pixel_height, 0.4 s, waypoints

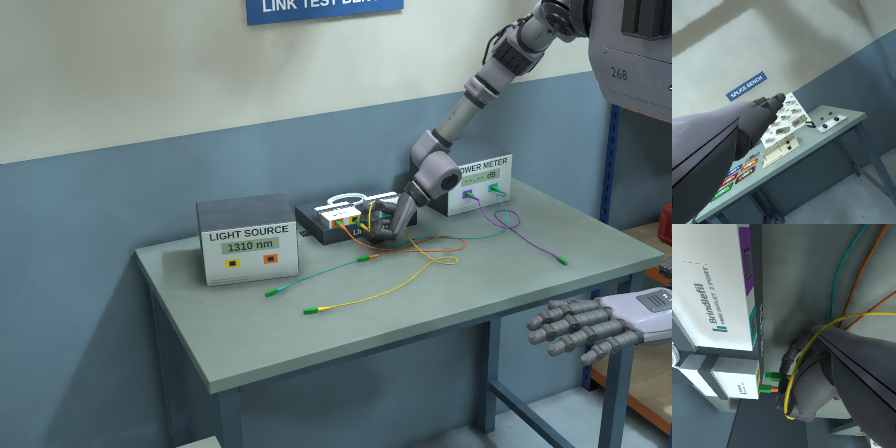R 28 739 1677, -100 6 2, 5 96 -28, 0, tips 15 37 108, 22 56 109, 5 45 64, -12 43 56, -28 40 52. L 284 563 826, -53 85 -7, 80 52 30, 29, tips 56 -104 74, 30 -143 97, 5 -153 102, -20 -145 97, -44 -122 85. Base. Camera 789, -1 40 92, 100 3 0

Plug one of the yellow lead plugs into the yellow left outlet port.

R357223050500500500500t501504498i500496498m500500500r500500500l500500500 L582367226500500500499t499500500i500500500m500500500r500500500 B500500500
